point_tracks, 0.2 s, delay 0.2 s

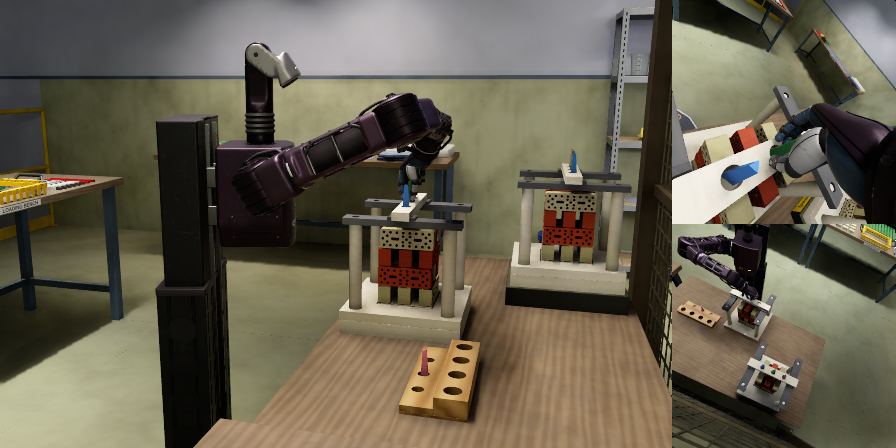R 175 -66 1632, 0 98 21, -31 -20 93, 19, tips 12 24 104, 20 55 105, 5 55 105, -8 34 53, -18 34 48. Base. Camera 586, 0 -98 -21
0: (409.7, 145.2, 1.607)
1: (411.8, 196.9, 1.613)
2: (405.2, 194.2, 1.650)
3: (0.012, 0.024, 0.104)
4: (0.020, 0.055, 0.105)
5: (0.005, 0.055, 0.105)
6: (-0.008, 0.034, 0.053)
7: (-0.018, 0.034, 0.048)
base: (0.000, 0.000, 0.000)

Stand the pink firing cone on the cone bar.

0: (410.3, 135.2, 1.601)
1: (412.6, 187.1, 1.608)
2: (405.7, 184.6, 1.645)
3: (0.013, 0.023, 0.104)
4: (0.020, 0.056, 0.106)
5: (0.005, 0.056, 0.105)
6: (-0.008, 0.034, 0.055)
7: (-0.018, 0.033, 0.049)
